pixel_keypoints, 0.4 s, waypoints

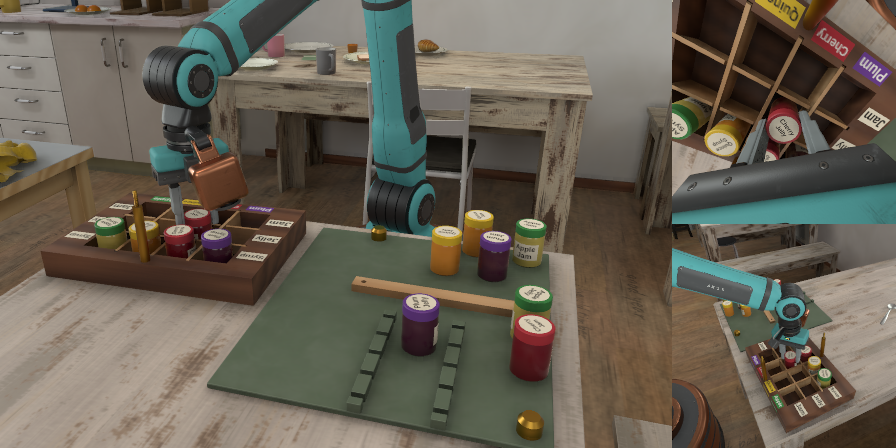R -221 -9 983, 1 91 42, 89 -20 40, 43. Camera 467, -1 -91 -42

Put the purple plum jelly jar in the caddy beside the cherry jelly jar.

R353383500339497498383484502
